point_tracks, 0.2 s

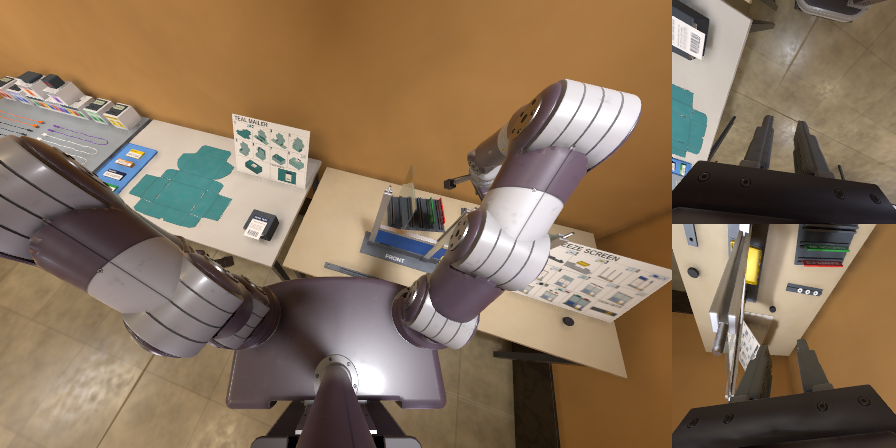R 465 -86 707, 50 32 81, -15 -88 44, 34. L -383 158 649, -22 43 88, 1 90 -44, 28. Base. Head 0 62. Camera 1777, 0 -47 -88
0: (483.9, 177.1, 0.610)
1: (486.1, 202.8, 0.695)
2: (478.7, 188.7, 0.719)
10: (188.3, 266.9, 0.544)
11: (200.9, 286.1, 0.639)
12: (204.9, 269.4, 0.660)
base: (0.000, 0.000, 0.000)
head: (-0.001, 1.081)

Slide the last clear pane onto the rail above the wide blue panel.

0: (473.0, 177.7, 0.632)
1: (476.2, 199.4, 0.722)
2: (467.0, 186.3, 0.745)
10: (188.3, 266.9, 0.544)
11: (200.9, 286.1, 0.639)
12: (204.9, 269.5, 0.660)
head: (0.001, 1.079)
